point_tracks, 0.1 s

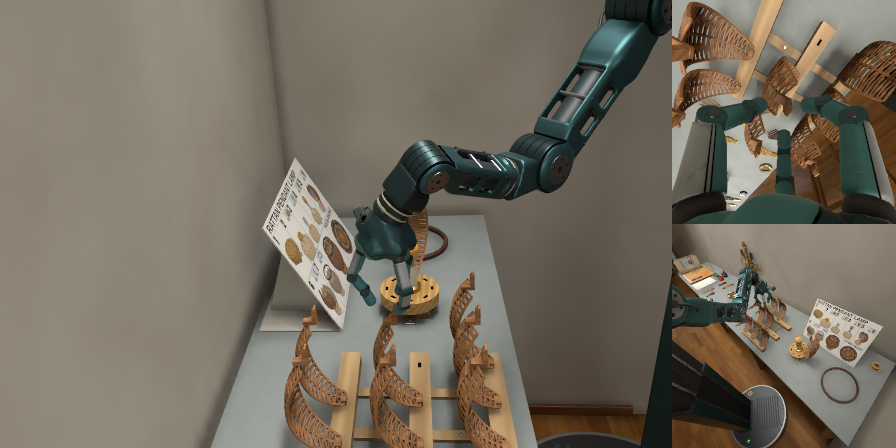R 91 124 1083, 10 89 44, 99 -5 -13, 46, tips 0 -31 152, 27 16 152, -27 16 152. Base. Camera 855, -7 -89 -44
0: (384.1, 233.2, 1.031)
1: (369.4, 296.7, 1.087)
2: (408.5, 295.5, 1.079)
3: (0.000, -0.031, 0.152)
4: (0.027, 0.016, 0.152)
5: (-0.027, 0.016, 0.152)
base: (0.000, 0.000, 0.000)

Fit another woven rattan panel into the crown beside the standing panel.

0: (383.1, 238.7, 1.036)
1: (369.1, 301.9, 1.092)
2: (407.9, 300.4, 1.083)
3: (0.000, -0.032, 0.152)
5: (-0.028, 0.015, 0.152)
